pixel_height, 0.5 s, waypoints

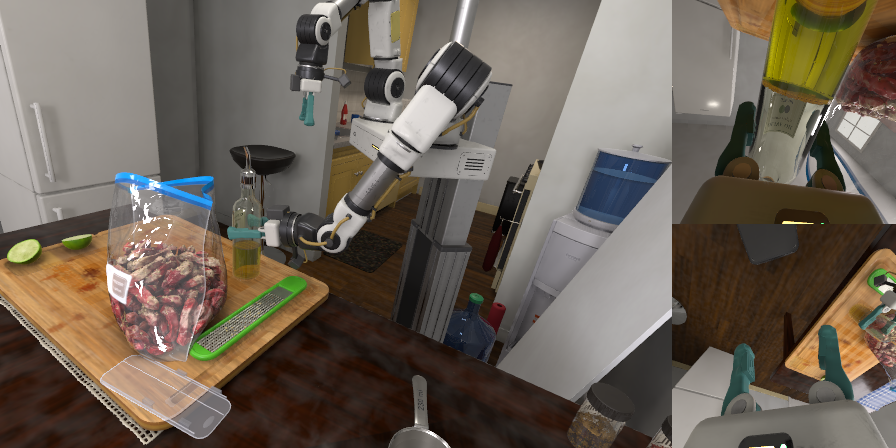R -61 105 898, 0 100 0, 23 0 -97, 72. L -151 299 641, -94 17 28, -28 0 -96, 60. Camera 432, 5 39 92, 99 -12 0

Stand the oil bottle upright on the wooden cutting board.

R306117327 L244226130500500499512
